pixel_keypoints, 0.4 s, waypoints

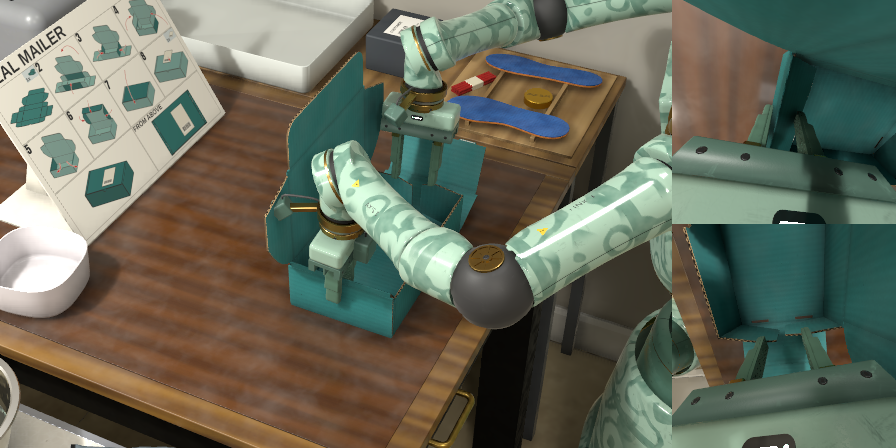R 122 -79 1713, -6 85 52, -95 -21 24, 47. L 6 85 1550, -3 70 71, 43 -64 64, 31. Base. Camera 1101, -1 -78 -63

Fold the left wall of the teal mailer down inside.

R584325502599434502555421503 L526525508504589506490617508
